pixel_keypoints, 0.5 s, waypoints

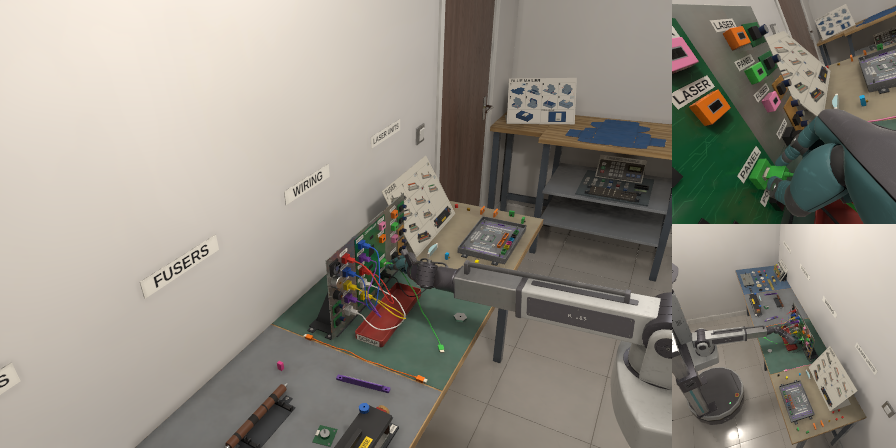R 192 142 1816, -72 21 66, 54 -42 73, 0, tips 16 36 122, 18 61 122, 7 32 70, -8 29 64, -17 31 57. Base. Camera 1964, -6 -88 -47

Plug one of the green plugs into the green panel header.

R581552501551562499554556503t503526488i503476491m500500500r500500499l501500501 B500500500
